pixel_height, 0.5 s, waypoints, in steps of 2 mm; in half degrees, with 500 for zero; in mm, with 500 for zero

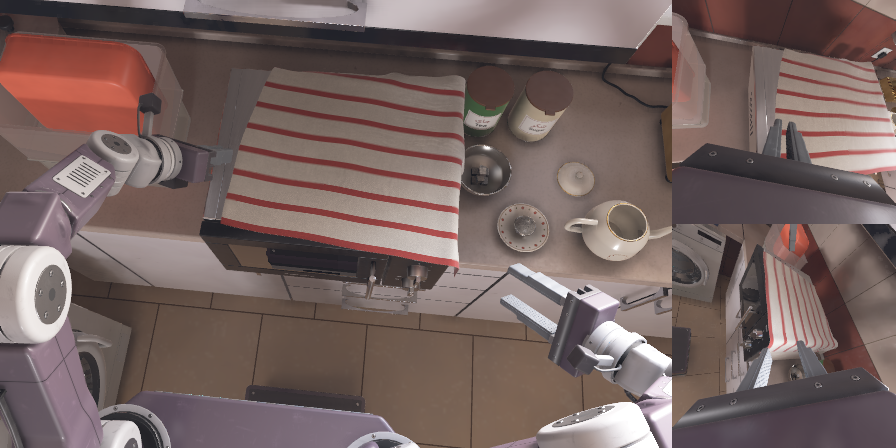R 269 824 181, -52 58 63, 8 -70 71, 45. L -202 865 424, 38 81 45, 90 -21 -38, 10. Camera 2122, 0 95 32, 100 0 0

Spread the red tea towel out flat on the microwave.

R514286649500500500500 L255138607495491507501
